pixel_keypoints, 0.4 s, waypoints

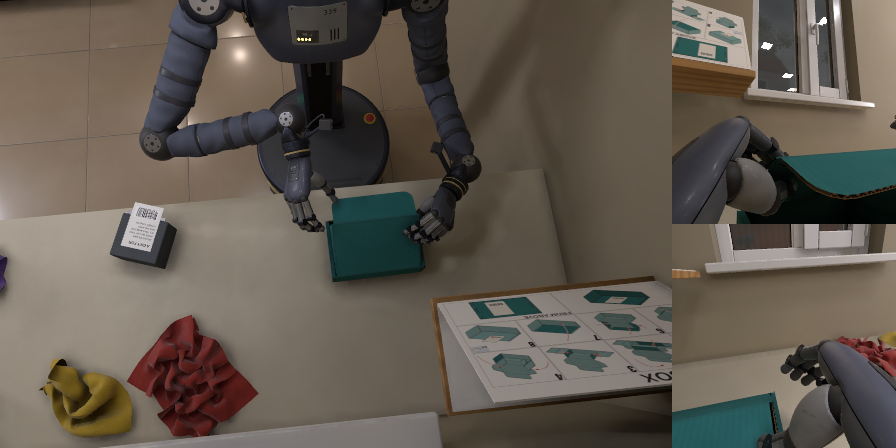R -22 -26 1137, 56 64 52, -39 76 -52, 72, tips 15 4 124, 21 90 125, 4 90 125, -13 91 122, -27 92 108. L 171 16 1175, -77 60 24, -8 -45 89, 1, tips 13 -38 124, 20 -54 125, 5 -55 123, -12 -56 120, -28 -52 109. Base. Camera 1279, 0 -24 -97

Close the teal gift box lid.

R483438471511457494503508498t500500500i500500500m500500500r500500500l500501500 L612463501570507499572512504t504474488i500521490m500508496r500505498l500500500 B500500500
